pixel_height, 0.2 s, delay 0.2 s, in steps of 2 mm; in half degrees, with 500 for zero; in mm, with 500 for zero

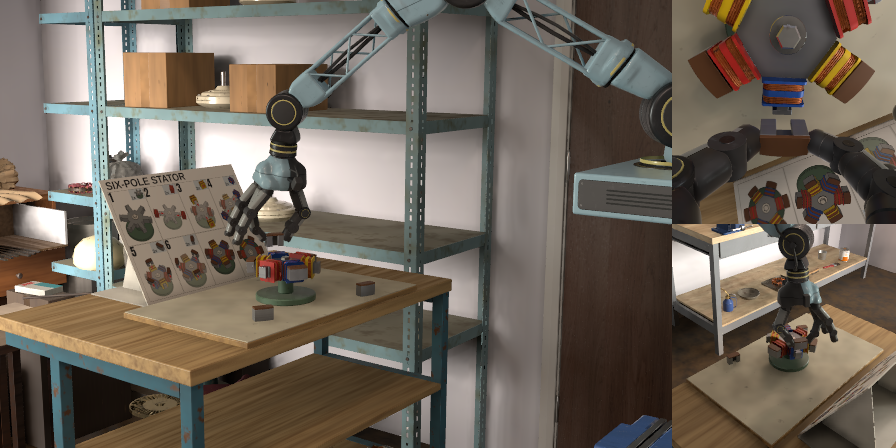R -136 386 2091, -12 99 11, -92 -6 -40, 34, tips 0 -29 175, 30 95 176, 0 27 177, -30 94 176. Camera 1385, 0 17 98, 100 0 0

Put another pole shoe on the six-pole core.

R275238492500500501485t500519493i500501500m500471489r500501500
